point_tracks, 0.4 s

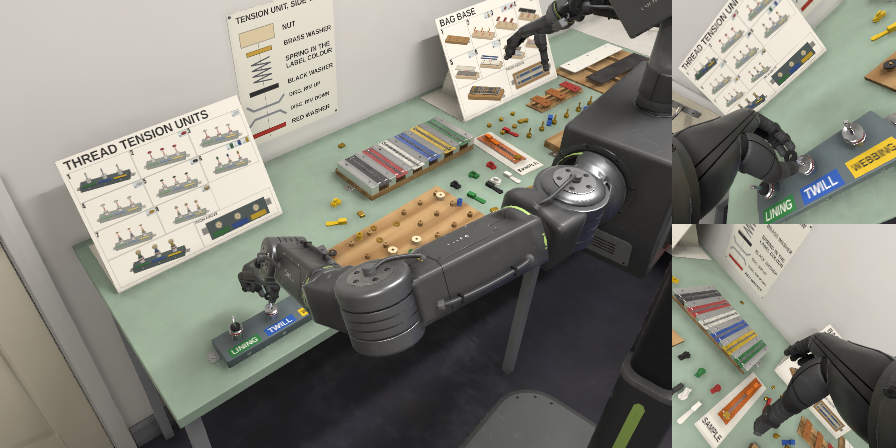R 446 -381 1394, 4 76 65, -72 -43 54, 81, tips 13 -10 103, 18 89 104, 3 90 105, -11 90 102, -24 88 86. L -131 134 1149, 4 75 66, 66 47 -58, 12, tips 11 -25 105, 20 -50 106, 6 -51 105, -8 -34 51, -18 -34 47. Base. Camera 933, -4 -76 -65
0: (534.7, 9.2, 1.316)
1: (545.4, 66.2, 1.366)
2: (506.8, 54.2, 1.421)
3: (0.013, -0.010, 0.103)
4: (0.018, 0.089, 0.104)
5: (0.003, 0.090, 0.105)
6: (-0.011, 0.090, 0.102)
7: (-0.024, 0.088, 0.086)
10: (259.5, 247.5, 1.070)
11: (272.2, 297.3, 1.139)
12: (262.2, 288.2, 1.158)
13: (0.011, -0.025, 0.105)
14: (0.020, -0.050, 0.106)
15: (0.006, -0.051, 0.105)
16: (-0.008, -0.034, 0.051)
17: (-0.018, -0.034, 0.047)
base: (0.000, 0.000, 0.000)

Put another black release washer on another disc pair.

10: (260.4, 252.1, 1.077)
11: (271.1, 299.6, 1.150)
12: (264.9, 294.0, 1.162)
13: (0.014, -0.032, 0.103)
14: (0.019, -0.045, 0.105)
15: (0.005, -0.049, 0.104)
16: (-0.009, -0.035, 0.051)
